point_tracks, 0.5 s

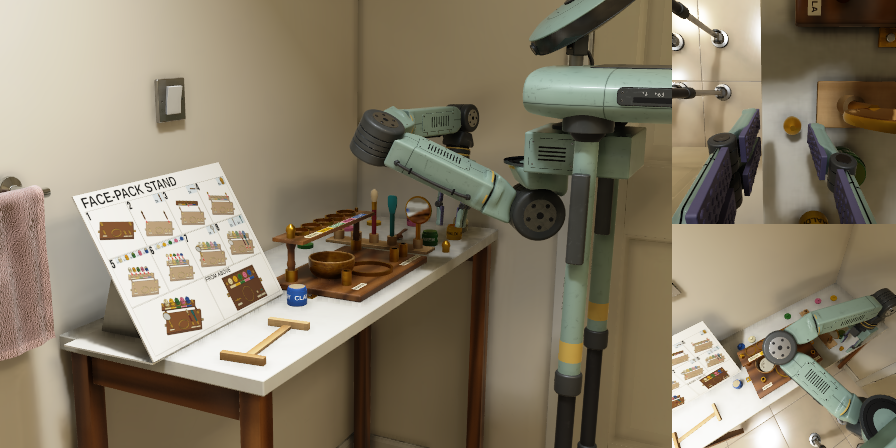R 278 -12 2063, -10 99 2, -88 -10 46, 40. Base. Camera 1324, 0 -98 -22
0: (454.4, 168.7, 2.060)
1: (461.1, 219.2, 2.049)
2: (437.7, 216.8, 2.077)
base: (0.000, 0.000, 0.000)

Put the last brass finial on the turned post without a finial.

0: (451.1, 175.3, 2.071)
1: (457.9, 225.5, 2.062)
2: (434.7, 223.0, 2.089)
